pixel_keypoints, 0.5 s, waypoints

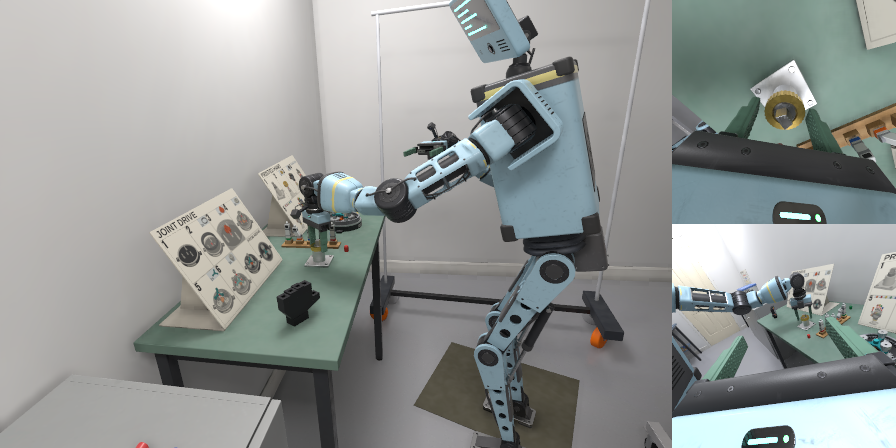R 323 -275 1504, -70 34 -62, -69 -12 71, 110. L -59 72 1303, 6 95 32, -53 -23 81, 65. Base. Camera 1354, -7 -94 -33

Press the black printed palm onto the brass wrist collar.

R598384500 L478471494475518494487527493
